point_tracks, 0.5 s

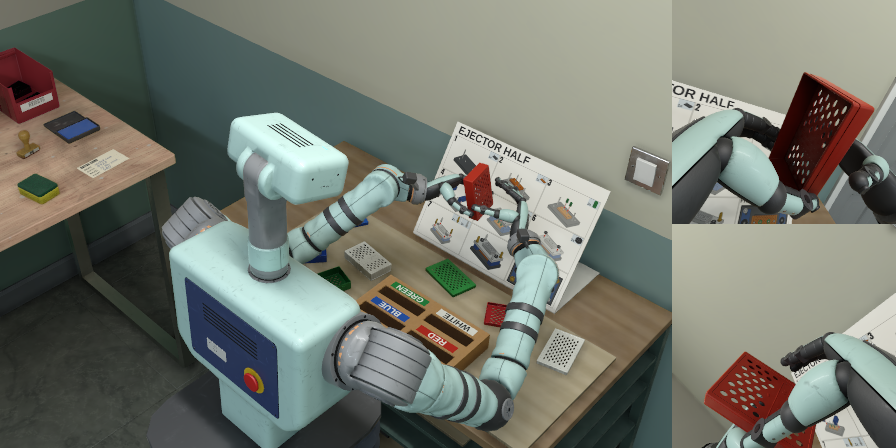R 313 -59 1748, -78 -51 37, 63 -60 50, 78, tips 13 -7 104, 18 82 106, 3 86 105. L 297 -44 1783, 76 58 -29, -64 60 -49, 57, tips 13 -6 105, 18 -75 106, 3 -76 105. Base. Camera 1353, -2 -78 -62
0: (538.7, 223.7, 1.704)
1: (474.9, 208.2, 1.724)
2: (500.6, 180.2, 1.773)
3: (0.013, -0.007, 0.104)
4: (0.018, 0.082, 0.106)
5: (0.003, 0.086, 0.105)
10: (431.5, 169.8, 1.817)
11: (466.7, 213.0, 1.764)
12: (487.2, 191.4, 1.802)
13: (0.013, -0.006, 0.105)
14: (0.018, -0.075, 0.106)
15: (0.003, -0.076, 0.105)
base: (0.000, 0.000, 0.000)

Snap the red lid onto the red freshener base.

0: (533.3, 220.7, 1.708)
1: (474.3, 200.3, 1.736)
2: (491.1, 182.2, 1.768)
3: (0.013, 0.011, 0.105)
4: (0.017, 0.071, 0.105)
5: (0.003, 0.067, 0.105)
10: (431.5, 169.8, 1.817)
11: (468.8, 210.9, 1.768)
12: (485.3, 193.5, 1.798)
13: (0.014, -0.025, 0.103)
14: (0.018, -0.063, 0.106)
15: (0.003, -0.067, 0.104)
